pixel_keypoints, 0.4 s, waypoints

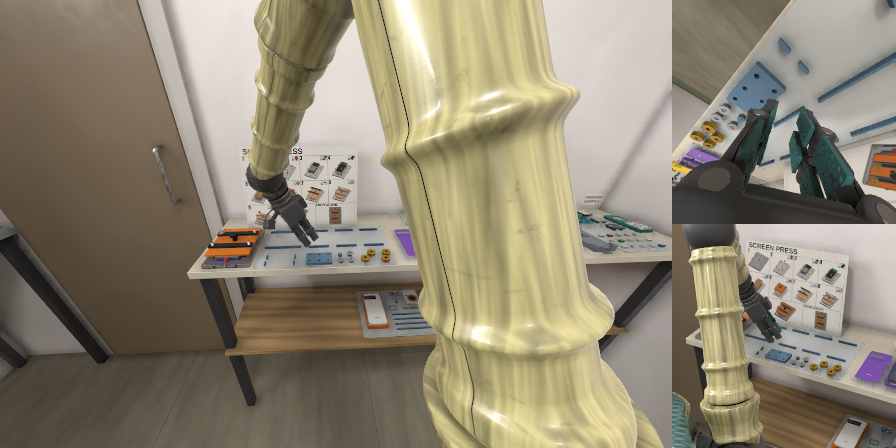R -91 36 696, 36 68 65, -55 -41 73, 26. Base. Head -35 28. Camera 433, 0 -88 -48

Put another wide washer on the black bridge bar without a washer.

R506497457522539479511531470
